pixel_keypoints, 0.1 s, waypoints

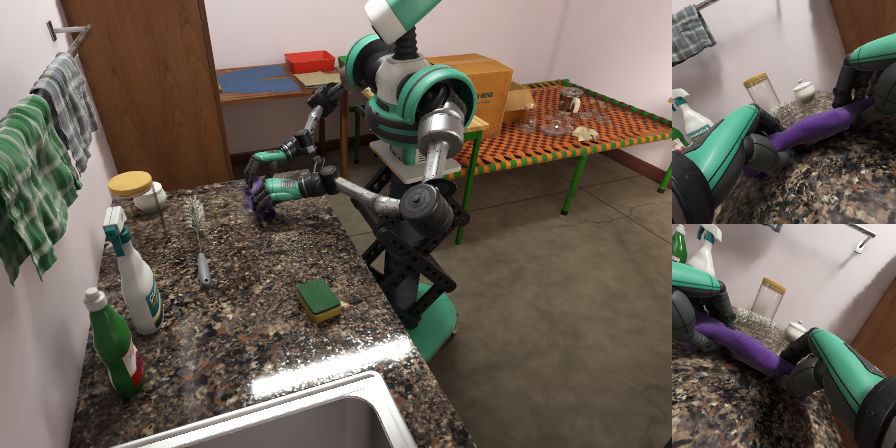R -252 -118 1326, -42 91 5, -75 -31 -58, 8, tips 14 33 125, 21 60 127, 4 52 125, -12 47 122, -28 49 110. L -216 -55 1238, -62 58 53, 78 35 52, 5, tips 16 -34 123, 21 -53 124, 4 -55 124, -13 -58 122, -29 -61 110. Base. Camera 826, -1 -82 -57

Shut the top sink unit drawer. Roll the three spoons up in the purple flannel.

R429387495420443498415441503t502508498i500491497m499498500r500501500l500501500 L441430493426473498421470502t500489497i500502499m500499500r500503499l502502500 B501500500
